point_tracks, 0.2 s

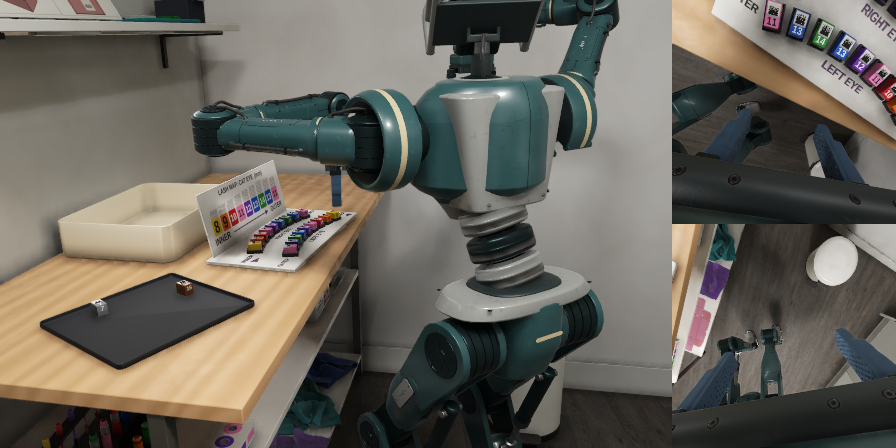R 356 -326 1625, 4 96 29, 89 -17 43, 110. L 1 -63 1426, 3 96 29, -1 -29 96, 70. Base. Camera 1314, -4 -96 -29
0: (471.1, 52.5, 1.590)
1: (450.0, 101.6, 1.597)
2: (489.0, 97.6, 1.653)
10: (334.0, 144.3, 1.391)
11: (335.4, 191.1, 1.469)
12: (335.8, 200.7, 1.383)
base: (0.000, 0.000, 0.000)

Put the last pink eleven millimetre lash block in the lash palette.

done
